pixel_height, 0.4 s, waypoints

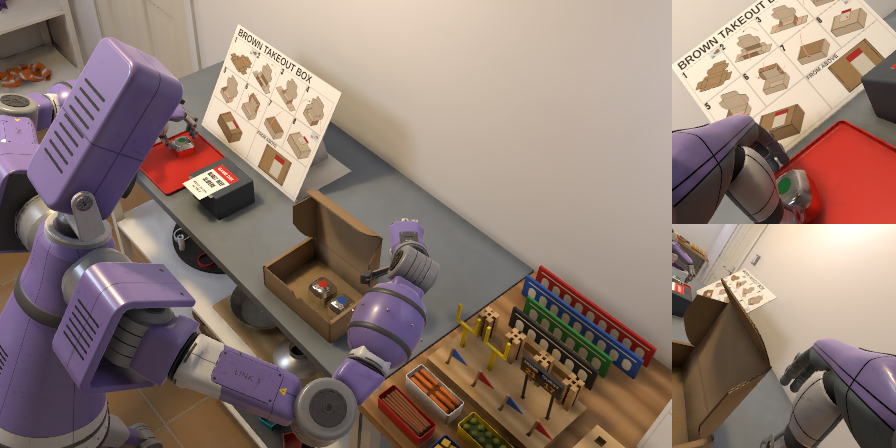R 143 1083 1034, 6 92 39, 0 -39 92, 63, tips 15 8 125, 21 85 125, 4 85 125, -13 86 121. L -391 1222 1580, 18 98 11, -82 21 -53, 50, tips 15 -15 124, 21 -80 126, 4 -79 126, -12 -79 121. Base. Camera 1272, 1 69 72, 100 -1 0

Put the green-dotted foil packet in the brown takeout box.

R398254189500500500501t500500500i500500500r500500500 L182145029500500500483t501491499i500505499m500503499r500505500 B500500500
